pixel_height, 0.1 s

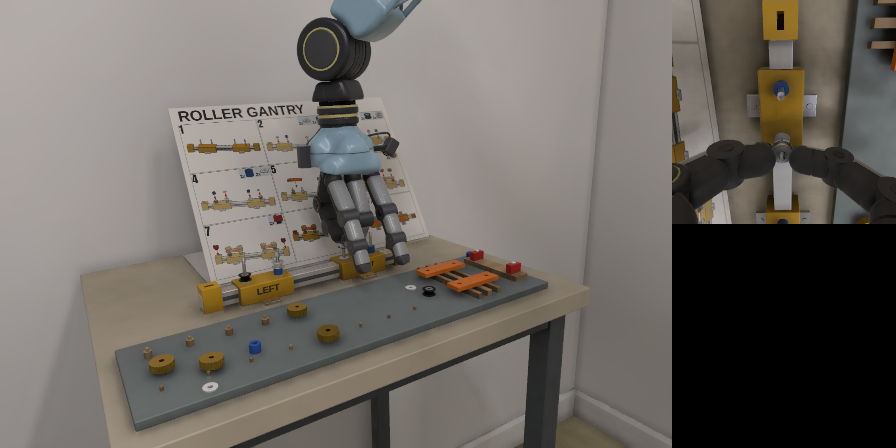R 2 217 712, 0 100 -1, 45 -1 -90, 10, tips 0 -19 158, 30 111 168, 0 14 160, -30 111 168. Camera 272, -1 26 97, 100 5 0

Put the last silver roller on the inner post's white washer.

R343247046500500500490t500503498i500500500m500497499r500500500
